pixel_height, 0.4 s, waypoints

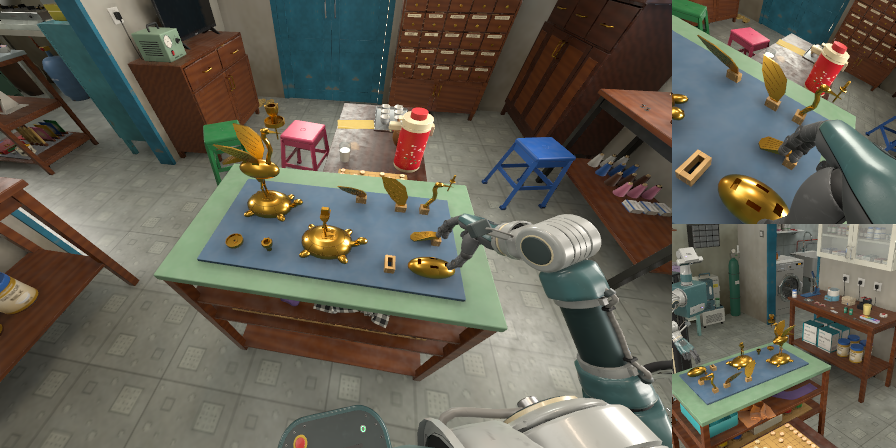R 257 464 325, -27 96 5, 6 -4 100, 70, tips 15 4 124, 24 89 126, 6 90 125, -10 40 66, -22 39 60. Base. Camera 586, 0 76 65, 100 0 0

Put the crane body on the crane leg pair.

R445258085497511503501t500500500i500500500m500500500r500499499l500500500 B500500500
